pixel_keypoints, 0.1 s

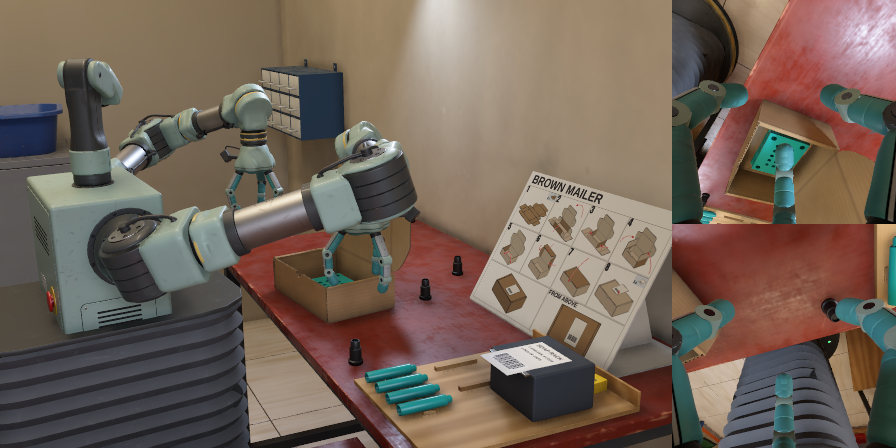R 51 96 1425, 3 96 27, -46 25 -85, 92, tips 0 -53 147, 48 27 147, -46 27 147. L -181 -36 1804, 3 96 26, 10 -26 96, 67, tips 0 41 144, 36 -20 144, -36 -20 144. Base. Camera 604, -3 -96 -26

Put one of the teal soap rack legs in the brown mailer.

R531486477549574469511595486t500506500i493496500m504498500 L418399500425468498418481502t500500500i500500500m500500500 B500500500
